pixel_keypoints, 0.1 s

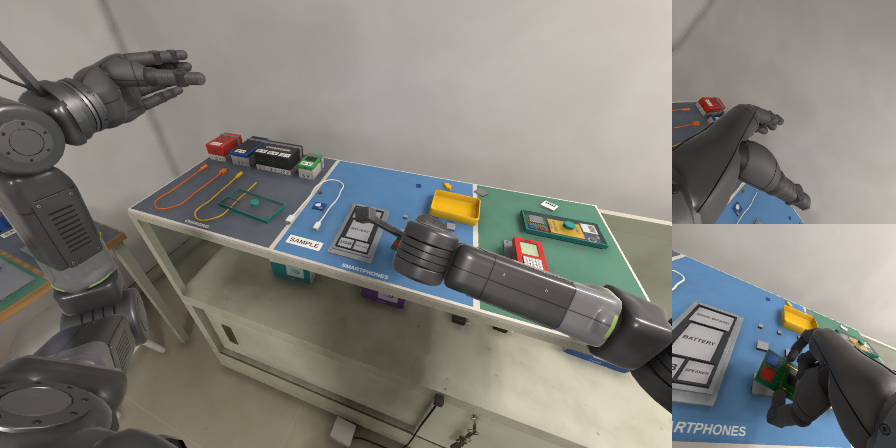R 158 53 586, -3 50 87, 57 -70 43, 27, tips 17 18 107, 16 77 108, 6 45 64, -10 41 58, -21 41 52. L -217 -228 405, 85 -34 40, 52 59 -62, 96, tips 15 12 123, 21 -106 124, 4 -106 125, -13 -107 122, -28 -104 102. Base. Head 22 40. Camera 467, 0 -76 -65

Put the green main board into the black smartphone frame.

R592493499570544505577528494t500504499i501495499m500500500r500500500l501500500 L254282498361283498346254498 B500503506
